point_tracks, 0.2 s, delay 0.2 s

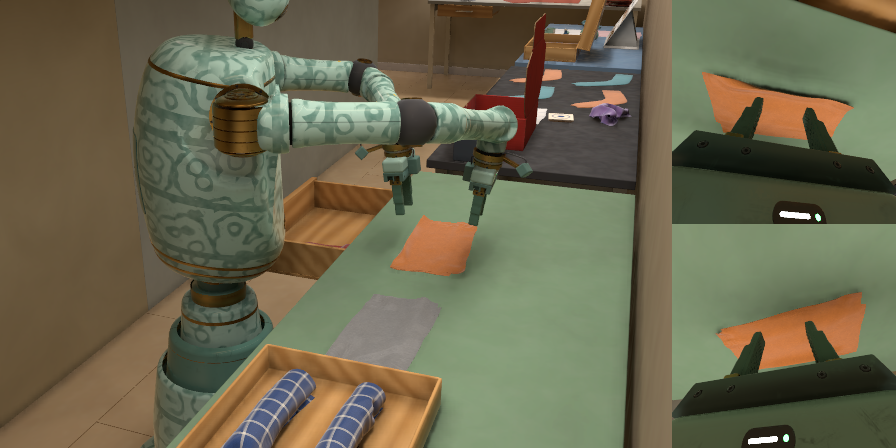R 316 -21 1708, -12 90 41, -32 36 -88, 58. L 157 -44 1754, 13 94 32, 35 -35 87, 57. Base. Camera 1512, 0 -93 -38
0: (486.1, 163.7, 1.658)
1: (478.1, 207.9, 1.742)
2: (472.6, 219.8, 1.674)
10: (397.6, 153.6, 1.715)
11: (407.5, 198.5, 1.787)
12: (398.4, 209.4, 1.720)
base: (0.000, 0.000, 0.000)

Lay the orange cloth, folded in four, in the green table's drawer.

0: (481.4, 173.1, 1.669)
1: (473.2, 216.4, 1.753)
2: (467.8, 228.7, 1.685)
10: (402.3, 164.7, 1.717)
11: (412.3, 208.9, 1.789)
12: (403.9, 220.3, 1.723)
